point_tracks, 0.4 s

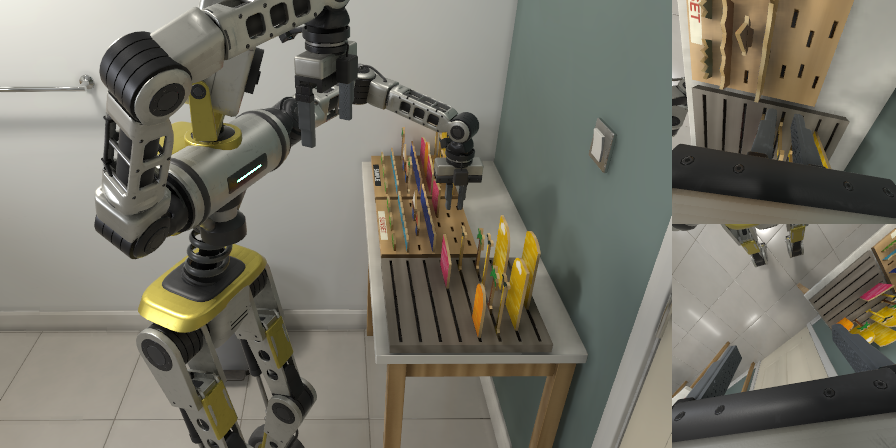R -13 -157 936, 1 84 54, 48 -48 74, 110. L 300 -51 1498, 1 84 54, 100 -1 -1, 19. Base. Camera 927, -1 -84 -54
0: (325.6, 47.9, 0.871)
1: (305.9, 139.0, 0.888)
2: (346.1, 110.2, 0.984)
10: (458.1, 160.6, 1.433)
11: (460.9, 203.0, 1.498)
12: (445.5, 203.1, 1.498)
base: (0.000, 0.000, 0.000)

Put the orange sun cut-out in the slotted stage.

0: (325.7, 48.0, 0.871)
1: (306.0, 139.1, 0.888)
2: (346.1, 110.2, 0.984)
10: (468.2, 179.0, 1.341)
11: (470.7, 223.5, 1.405)
12: (454.3, 223.6, 1.405)
